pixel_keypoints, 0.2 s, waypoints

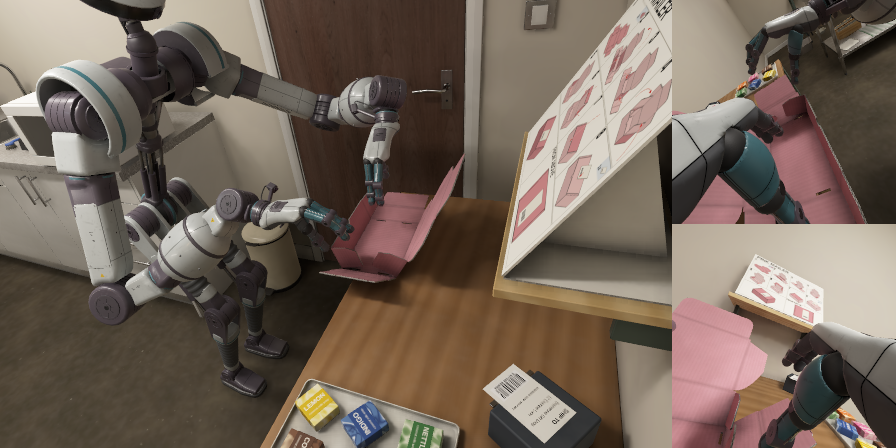R -6 31 977, 79 59 15, 41 -34 -85, 104, tips 21 -5 153, 30 117 157, 6 120 155. L 123 -106 1166, 17 82 54, 29 -57 77, 119, tips 21 14 152, 30 -130 153, 6 -130 154. Base. Camera 1576, -16 -80 -58

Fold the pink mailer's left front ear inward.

R461466496488524498514499520t500506500i500497498m500489499 L531371544539414540533446539t500500500i500501500m500501500 B500500500
